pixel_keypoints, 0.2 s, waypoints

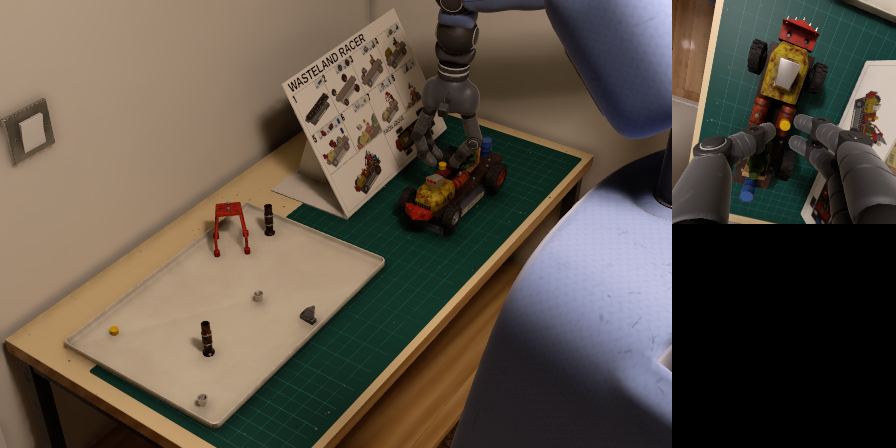R 216 -135 1922, -2 82 57, -94 -22 28, 20, tips 0 -22 177, 15 22 179, -15 18 178. Base. Camera 1151, -1 -80 -59

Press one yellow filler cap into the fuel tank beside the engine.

R607308495613392495591385496t500498500i500500499m500504500 B500500500
